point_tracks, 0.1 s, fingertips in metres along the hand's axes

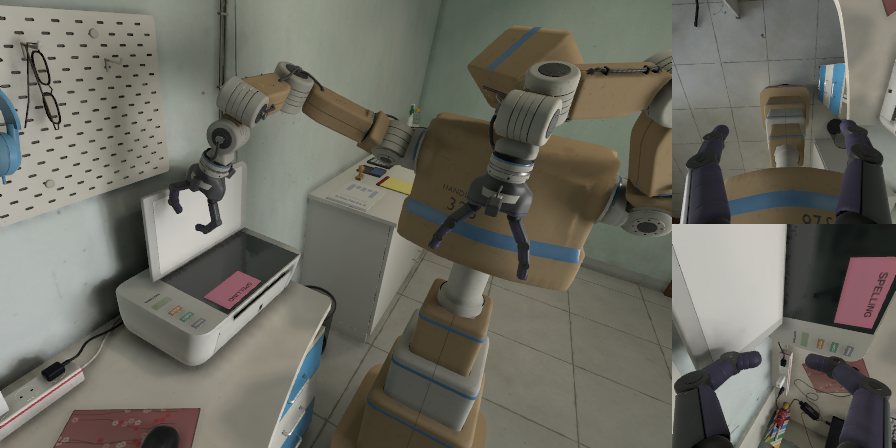R -332 -6 840, -52 72 45, 77 63 -12, 45, tips 0 -32 131, 0 30 131. L 241 55 639, -12 86 49, -88 -32 35, 126, tips 0 75 146, 0 -74 147. Camera 1519, 12 -86 -49
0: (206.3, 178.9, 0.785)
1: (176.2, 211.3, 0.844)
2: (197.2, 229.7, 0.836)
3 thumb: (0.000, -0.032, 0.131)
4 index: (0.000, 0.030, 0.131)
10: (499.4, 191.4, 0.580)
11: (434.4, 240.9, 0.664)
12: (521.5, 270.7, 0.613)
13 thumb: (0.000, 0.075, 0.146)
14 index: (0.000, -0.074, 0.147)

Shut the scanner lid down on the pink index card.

0: (196.4, 164.0, 0.769)
1: (161.5, 193.5, 0.823)
2: (181.3, 214.0, 0.819)
3 thumb: (0.000, -0.031, 0.130)
4 index: (0.000, 0.031, 0.130)
10: (499.1, 191.4, 0.580)
11: (434.2, 240.9, 0.664)
12: (521.3, 270.6, 0.613)
